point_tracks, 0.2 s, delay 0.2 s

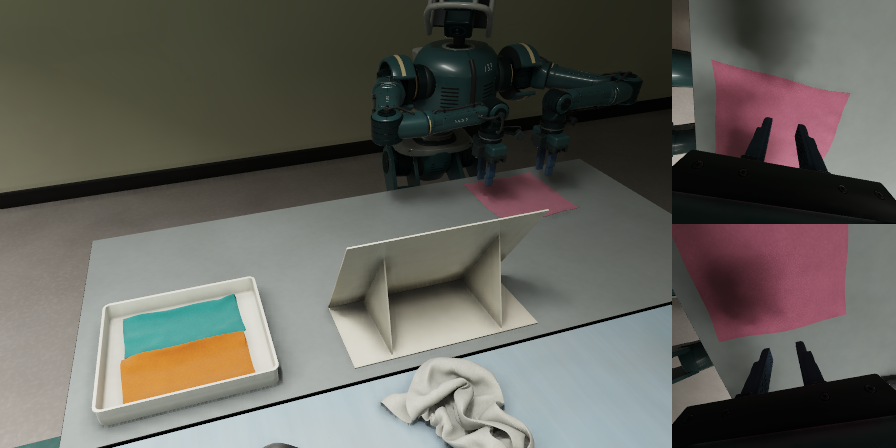R 436 -133 1560, 2 85 53, 30 50 -81, 33. L 628 -168 1606, 3 85 52, 29 49 -82, 33. Base. Camera 807, -2 -85 -53
0: (489.2, 139.4, 1.496)
1: (479.1, 173.6, 1.582)
2: (488.7, 181.5, 1.538)
10: (550.3, 129.8, 1.544)
11: (548.6, 170.9, 1.585)
12: (537.8, 163.8, 1.628)
base: (0.000, 0.000, 0.000)

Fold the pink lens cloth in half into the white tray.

10: (550.3, 129.8, 1.543)
11: (548.6, 171.0, 1.584)
12: (537.8, 163.8, 1.628)
base: (-0.002, 0.022, 0.000)
